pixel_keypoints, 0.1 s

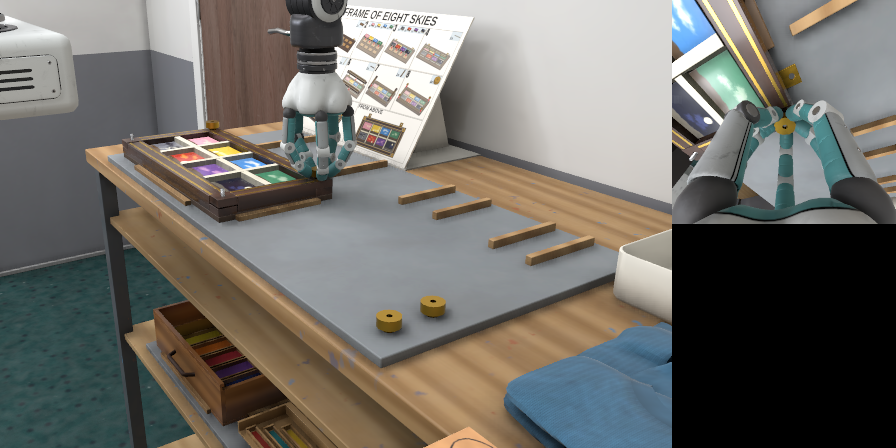R -28 -87 1095, 0 94 35, 70 25 -67, 20, tips 0 -16 146, 17 -5 146, 14 13 146, -8 17 146, -14 -8 145. Base. Camera 369, 0 -93 -36

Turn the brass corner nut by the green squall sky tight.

R481300500476413495487418505t501520488i479514485m474485482r508470480l520509487 B500500500
